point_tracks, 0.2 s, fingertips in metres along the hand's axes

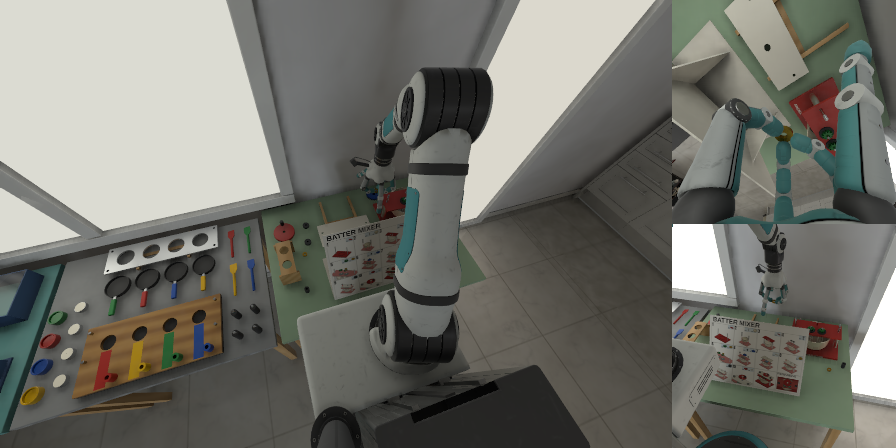R 154 -126 940, -1 57 82, 94 -27 19, 16, tips 0 -15 132, 98 -32 141, 9 13 132, -10 13 132, -89 -29 145. Base. Camera 1794, 0 -56 -83
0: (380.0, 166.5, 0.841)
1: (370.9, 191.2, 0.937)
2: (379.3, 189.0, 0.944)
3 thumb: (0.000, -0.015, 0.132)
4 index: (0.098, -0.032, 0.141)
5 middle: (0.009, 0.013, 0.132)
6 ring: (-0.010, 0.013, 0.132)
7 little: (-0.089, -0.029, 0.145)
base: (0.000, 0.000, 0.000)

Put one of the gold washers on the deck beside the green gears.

0: (388.8, 163.5, 0.875)
1: (381.0, 187.2, 0.972)
2: (385.7, 185.7, 0.977)
3 thumb: (0.000, -0.005, 0.124)
4 index: (0.100, -0.033, 0.140)
5 middle: (0.003, 0.004, 0.124)
6 ring: (-0.003, 0.005, 0.124)
7 little: (-0.090, -0.029, 0.145)
